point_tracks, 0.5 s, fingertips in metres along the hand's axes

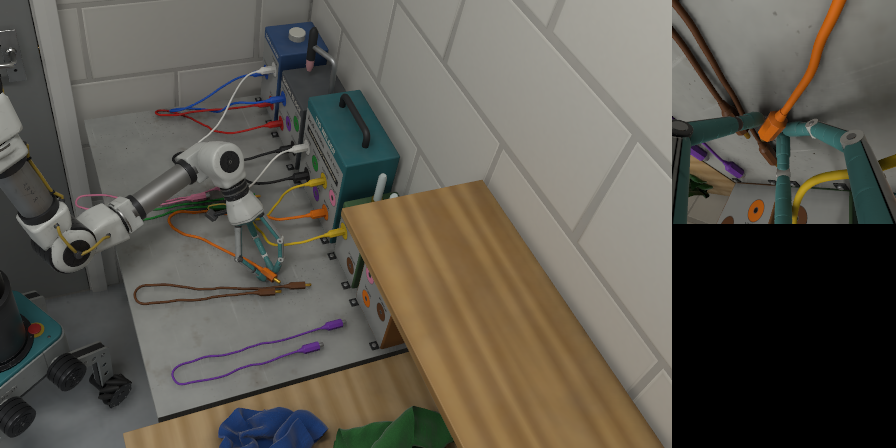R -149 104 1694, 33 83 45, 60 -55 58, 16, tips 0 -31 199, 5 2 200, -6 2 200. Base. Camera 1372, 13 -65 -75
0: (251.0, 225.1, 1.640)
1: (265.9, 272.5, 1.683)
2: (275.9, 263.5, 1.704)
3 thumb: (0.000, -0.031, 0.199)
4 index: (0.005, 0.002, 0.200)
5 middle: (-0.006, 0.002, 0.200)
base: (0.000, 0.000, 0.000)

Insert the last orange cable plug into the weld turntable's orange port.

0: (250.6, 220.5, 1.626)
1: (263.7, 270.2, 1.665)
2: (277.8, 257.4, 1.694)
3 thumb: (0.000, 0.000, 0.190)
4 index: (-0.033, -0.019, 0.178)
5 middle: (0.031, -0.018, 0.179)
